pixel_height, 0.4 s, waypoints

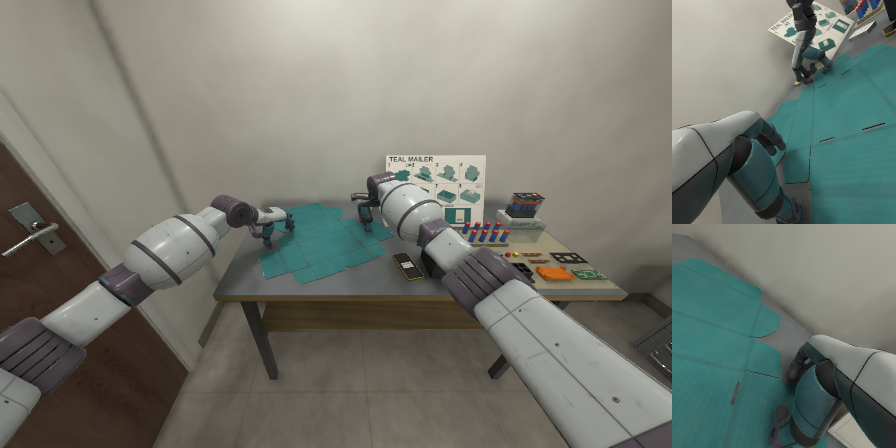R 123 557 795, 1 99 -11, -14 12 98, 28, tips 24 24 133, 25 91 134, 8 54 93. L -217 527 690, 0 97 26, -59 21 -78, 87, tips 21 -5 153, 30 -111 155, 6 -112 154. Base. Head 0 34. Camera 559, 0 56 83, 100 0 0

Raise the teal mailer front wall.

R362227000500500500501t500499500i500500501m500500500 L279237029501500499499t501501499i500500500m500500500 B501500500 E499500
